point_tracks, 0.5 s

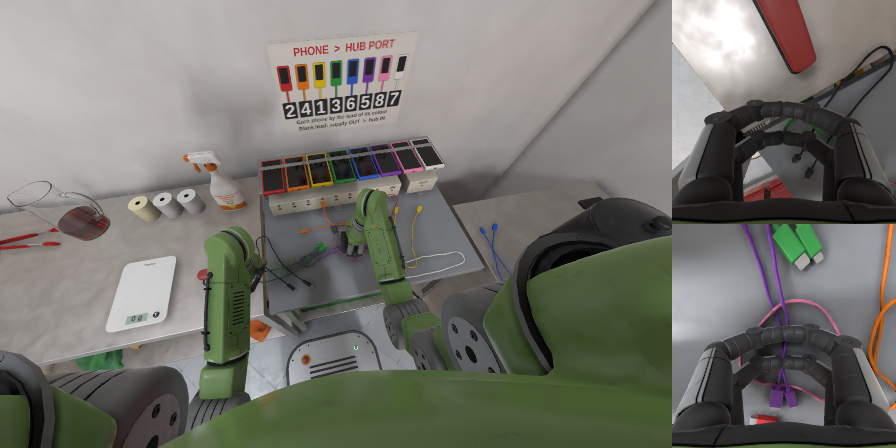R 44 84 816, -22 55 81, -17 -84 52, 0, tips 18 -5 130, 18 4 131, -18 5 130, -18 -8 130. L -255 167 681, -15 46 87, 33 -81 48, 0, tips 18 3 130, 18 -6 131, -18 -6 131, -18 6 131. Base. Camera 738, 0 -53 -85
0: (357.0, 228.6, 0.719)
1: (347.7, 248.4, 0.811)
2: (346.6, 243.5, 0.821)
3: (0.018, -0.005, 0.130)
4: (0.018, 0.004, 0.131)
5: (-0.018, 0.005, 0.130)
6: (-0.018, -0.008, 0.130)
10: (242.8, 266.2, 0.576)
11: (252.8, 274.8, 0.686)
12: (249.5, 280.9, 0.676)
13: (0.018, 0.003, 0.130)
14: (0.018, -0.006, 0.131)
15: (-0.018, -0.006, 0.131)
16: (-0.018, 0.006, 0.131)
base: (0.000, 0.000, 0.000)

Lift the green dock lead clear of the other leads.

0: (357.0, 228.8, 0.720)
1: (347.7, 248.6, 0.812)
2: (346.6, 243.8, 0.822)
3: (0.018, 0.018, 0.108)
4: (0.018, -0.030, 0.096)
5: (-0.018, -0.027, 0.097)
6: (-0.018, 0.026, 0.097)
10: (242.6, 248.7, 0.526)
11: (256.4, 257.8, 0.640)
12: (252.6, 264.2, 0.632)
13: (0.018, -0.020, 0.109)
14: (0.018, 0.030, 0.096)
15: (-0.018, 0.027, 0.097)
16: (-0.018, -0.028, 0.097)
